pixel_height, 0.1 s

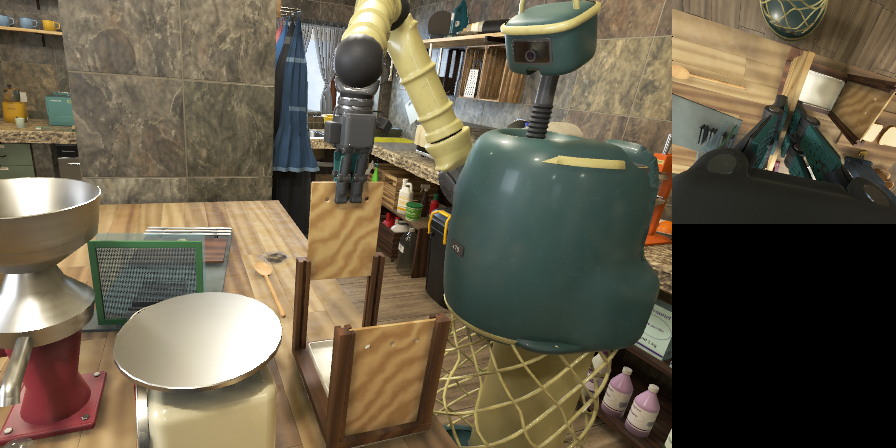R 37 204 745, 0 100 0, 31 0 -95, 5. Base. Camera 557, 3 34 94, 100 -8 0

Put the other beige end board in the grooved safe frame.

R345214310500500500495
